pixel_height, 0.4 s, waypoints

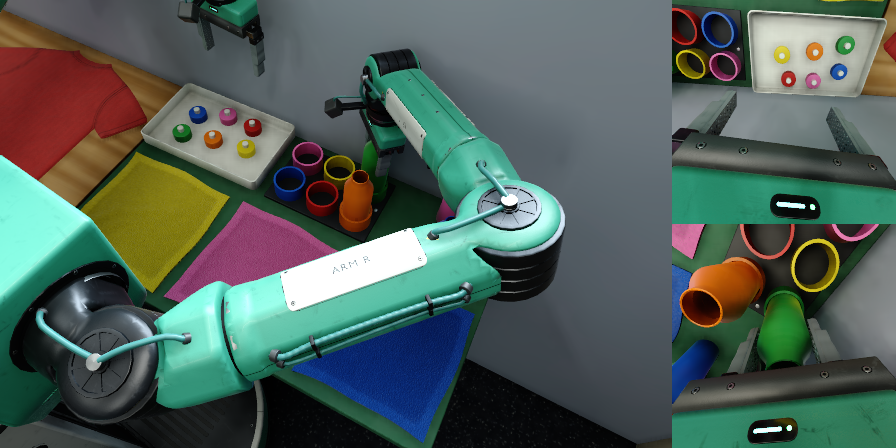R 103 716 583, -1 100 1, -29 -1 96, 55. L -169 588 713, 0 100 0, -83 0 56, 110. Base. Camera 841, 3 86 51, 100 -4 0

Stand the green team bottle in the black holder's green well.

R374161114500500500496 L232054254500500500500
